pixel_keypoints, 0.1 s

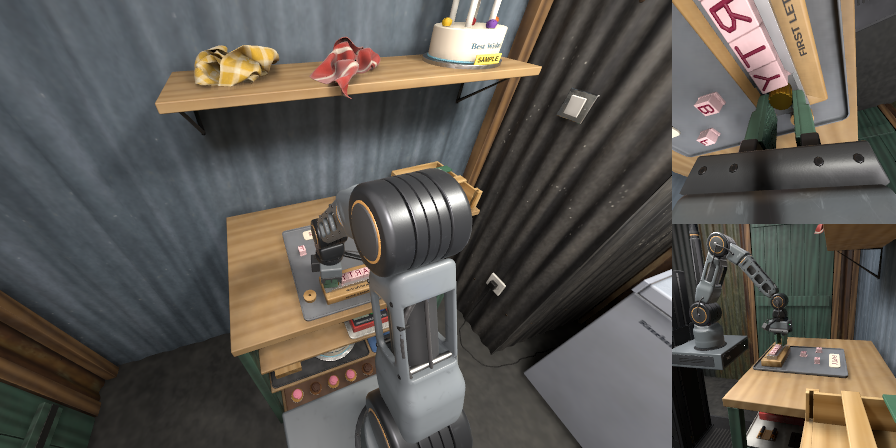R -16 154 726, 0 73 68, 11 68 -73, 21. Base. Camera 1523, 0 -74 -67

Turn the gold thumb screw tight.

R493537503494573499493587507 B500500500
